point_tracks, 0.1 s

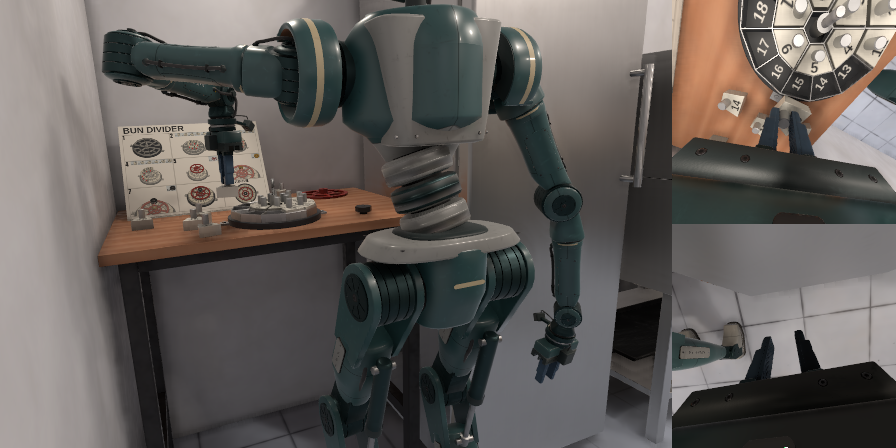R 563 408 1210, -7 90 43, 90 -13 41, 30. L -278 -114 1152, 4 97 22, 62 15 -77, 15. Base. Camera 1131, -4 -97 -22
0: (556.6, 339.4, 1.159)
1: (537.5, 377.1, 1.200)
2: (550.8, 372.1, 1.221)
10: (222.1, 130.6, 1.125)
11: (229.4, 178.9, 1.138)
12: (223.5, 177.8, 1.165)
base: (0.000, 0.000, 0.000)

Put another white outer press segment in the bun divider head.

0: (556.7, 339.4, 1.159)
1: (537.6, 377.1, 1.200)
2: (550.9, 372.1, 1.220)
10: (246.9, 130.0, 1.110)
11: (253.6, 178.8, 1.125)
12: (248.5, 178.0, 1.148)
